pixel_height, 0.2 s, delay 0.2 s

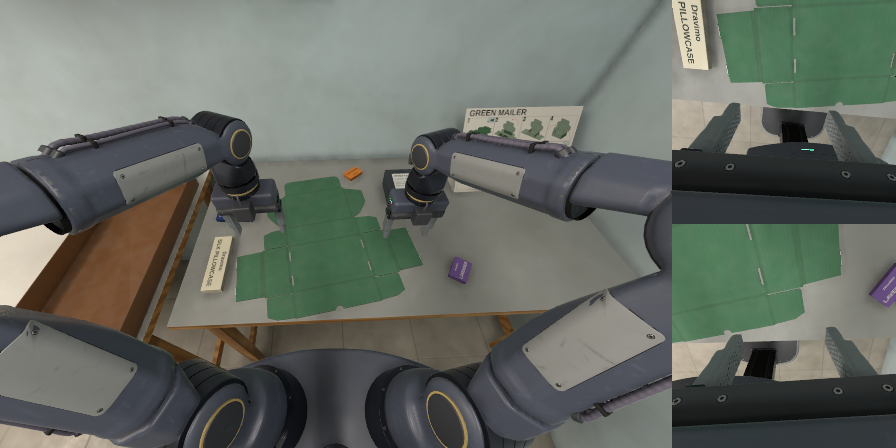R 165 488 359, -3 100 -1, 100 3 8, 83. L -166 446 337, 3 100 1, 100 -3 7, 87. Base. Head 0 52. Camera 721, 0 79 61, 100 0 0

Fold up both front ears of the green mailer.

R400258127500489505487 L265264172501491495483 B500500500 E500500
